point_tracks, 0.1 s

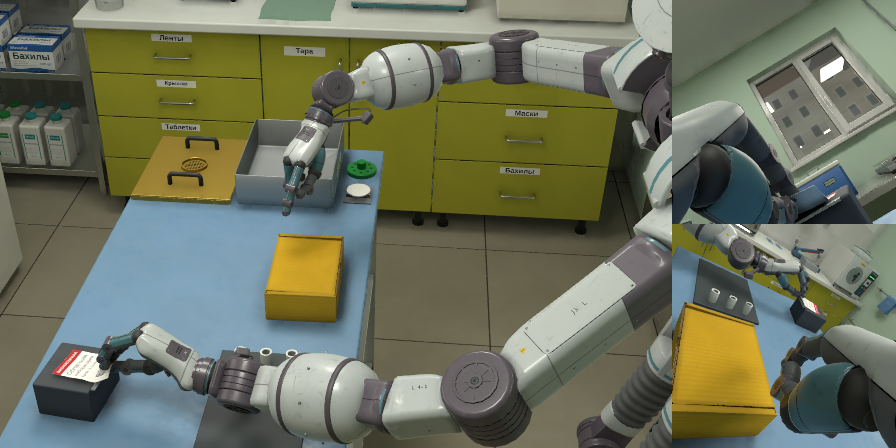R -78 -59 2113, -10 90 42, -57 30 -77, 0, tips 44 96 117, 40 136 149, 7 50 80. L -399 249 1711, -84 32 43, 49 78 39, 0, tips 21 -50 153, 30 -65 155, 6 -68 154. Base. Camera 1247, 0 -84 -55
0: (304.8, 146.3, 2.062)
1: (302.6, 195.3, 2.121)
2: (297.3, 197.8, 2.105)
3: (0.044, 0.096, 0.117)
4: (0.040, 0.136, 0.149)
5: (0.007, 0.050, 0.080)
10: (165.0, 343.4, 1.659)
11: (117.2, 364.9, 1.715)
12: (110.8, 356.9, 1.707)
13: (0.021, -0.050, 0.153)
14: (0.030, -0.065, 0.155)
15: (0.006, -0.068, 0.154)
base: (0.000, 0.000, 0.000)

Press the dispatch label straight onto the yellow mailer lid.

0: (304.9, 146.0, 2.062)
1: (302.7, 195.1, 2.120)
2: (297.4, 197.6, 2.105)
3: (0.044, 0.097, 0.117)
10: (161.4, 329.7, 1.642)
11: (113.3, 351.9, 1.698)
12: (106.7, 343.7, 1.690)
13: (0.022, -0.061, 0.149)
14: (0.029, -0.055, 0.151)
15: (0.006, -0.065, 0.153)
